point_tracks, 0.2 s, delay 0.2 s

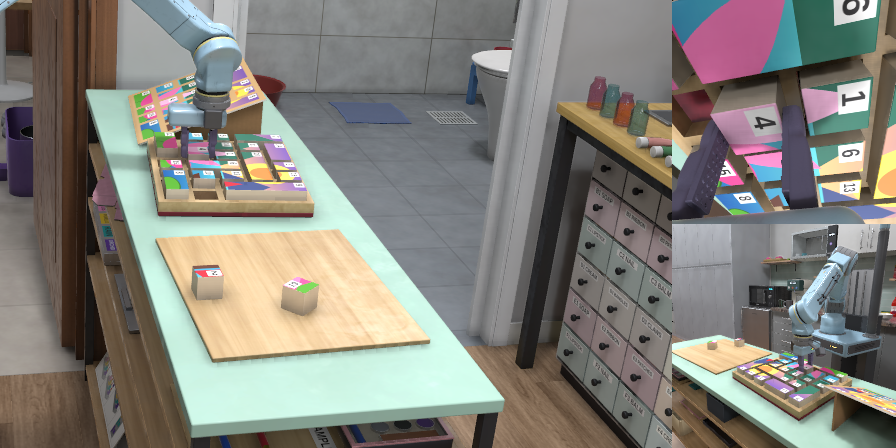R -240 -137 2100, -11 91 40, 97 1 24, 38. Base. Camera 763, 10 -92 -39
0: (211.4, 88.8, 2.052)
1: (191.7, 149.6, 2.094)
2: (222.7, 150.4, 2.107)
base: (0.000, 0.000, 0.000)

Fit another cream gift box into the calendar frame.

0: (211.2, 93.1, 2.055)
1: (188.8, 153.6, 2.095)
2: (225.2, 154.6, 2.112)
